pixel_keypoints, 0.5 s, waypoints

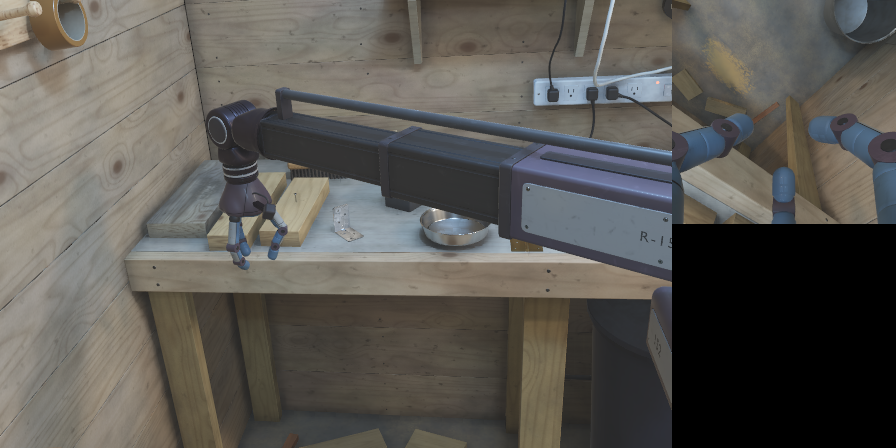R -151 55 1288, 8 90 43, -99 10 -3, 45, tips 0 -33 147, 25 14 147, -25 14 147. Camera 687, -8 -90 -43

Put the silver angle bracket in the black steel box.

R457406595475493582451488601t500507499i495497498m505497498
